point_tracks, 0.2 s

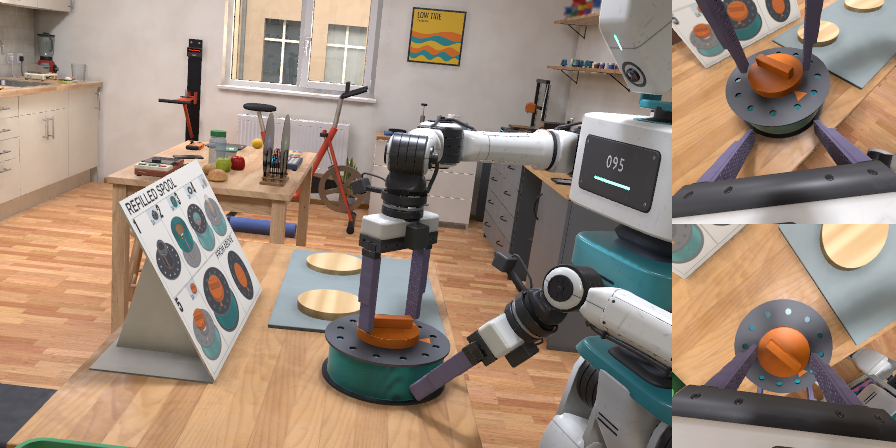R 86 146 1099, -9 97 24, 74 -10 66, 96. L 159 233 1055, -59 58 57, 62 -14 77, 108. Camera 500, 9 -97 -24
0: (397.7, 242.5, 1.069)
1: (363.2, 322.2, 1.060)
2: (413.6, 308.5, 1.137)
10: (496.3, 338.2, 0.987)
11: (459.9, 363.9, 1.105)
12: (417.4, 389.7, 1.006)

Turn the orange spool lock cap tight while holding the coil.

0: (397.4, 242.4, 1.070)
1: (378.7, 327.4, 1.046)
2: (399.1, 304.2, 1.152)
